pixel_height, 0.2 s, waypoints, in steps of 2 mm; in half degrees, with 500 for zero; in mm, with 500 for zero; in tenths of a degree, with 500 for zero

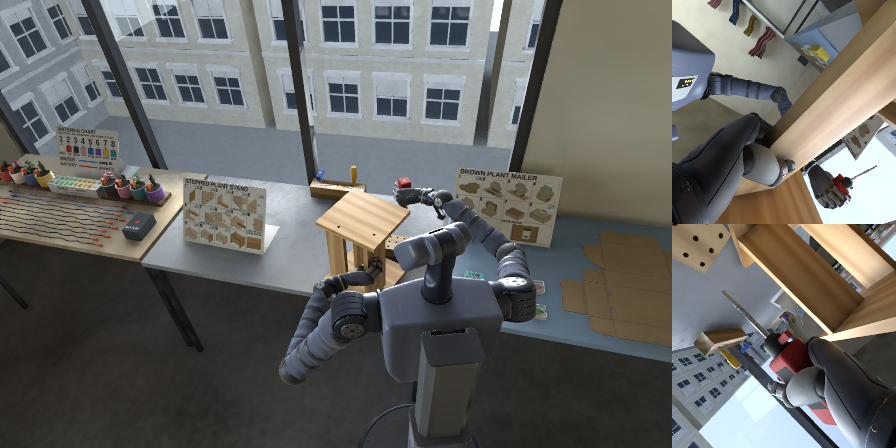R 171 1130 1433, -25 8 96, -92 28 -27, 0, tips 24 33 125, 21 47 113, 5 33 94, -8 32 94, -26 43 104. L 51 1224 1126, 55 -25 80, -82 -1 57, 11, tips 15 -33 124, 21 -59 125, 3 -59 125, -13 -59 121, -28 -58 109. Base. Camera 2225, -5 67 74, 100 8 0

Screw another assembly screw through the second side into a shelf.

R406201509500502500500t497520495i498485491m501493483r502493490l510492494 L374260501500500500489t505450467i498529486m502513495r502509497l500502500
